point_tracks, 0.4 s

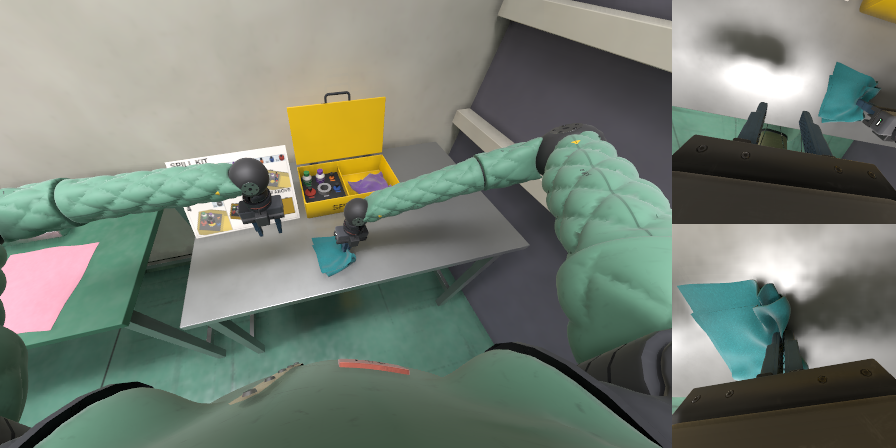R 39 94 861, -14 63 76, 96 -11 27, 4. L -201 19 684, 0 61 79, 97 -18 14, 46. Base. Head -5 52. Camera 755, 0 -61 -79
0: (351.3, 228.3, 0.770)
1: (342.2, 247.9, 0.858)
2: (348.2, 247.0, 0.864)
10: (258.7, 202.4, 0.589)
11: (280.1, 227.2, 0.689)
12: (258.3, 231.3, 0.679)
base: (0.000, 0.000, 0.000)
head: (-0.090, 0.905)

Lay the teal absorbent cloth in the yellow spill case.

0: (349.2, 229.0, 0.768)
1: (340.2, 248.6, 0.856)
2: (346.6, 247.7, 0.863)
10: (258.6, 202.4, 0.589)
11: (280.0, 227.2, 0.689)
12: (258.1, 231.2, 0.679)
